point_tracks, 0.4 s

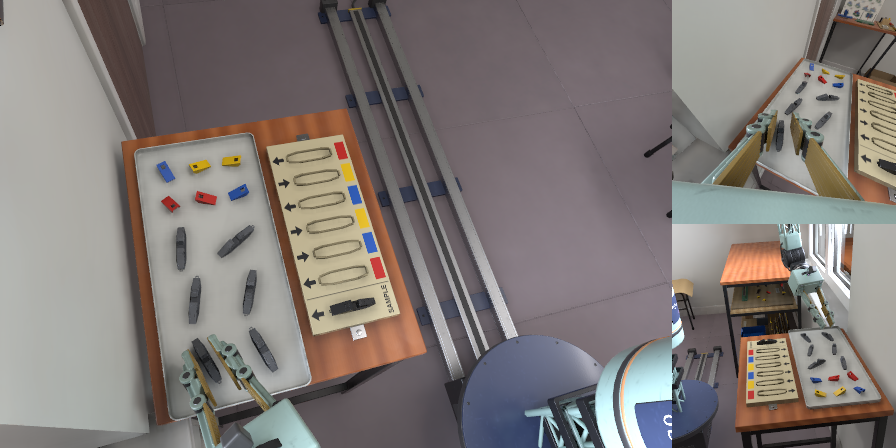R -183 193 698, -53 -40 75, 82 -48 32, 28. Base. Camera 805, 13 -40 -91
0: (238.4, 417.9, 0.608)
1: (190.8, 368.7, 0.690)
2: (221.3, 349.5, 0.705)
base: (0.000, 0.000, 0.000)

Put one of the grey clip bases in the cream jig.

0: (237.6, 416.9, 0.609)
1: (189.6, 368.5, 0.691)
2: (219.9, 349.0, 0.707)
